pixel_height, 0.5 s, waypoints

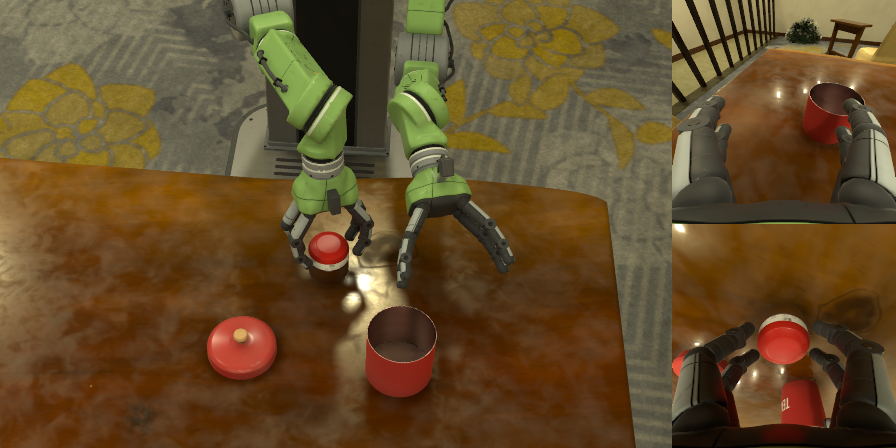R 0 1263 1035, 5 98 -16, 95 0 32, 63, tips 18 -39 147, 18 39 146, -18 39 147, -18 -39 147. L 179 1203 948, 18 31 -93, -98 0 -19, 126, tips 18 74 147, 18 -74 147, -18 -74 147, -18 74 147. Camera 1317, 1 76 65, 100 -1 0

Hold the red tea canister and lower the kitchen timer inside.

R328246054500500500489t500505500i500495500m500495500r500505500 L454267113
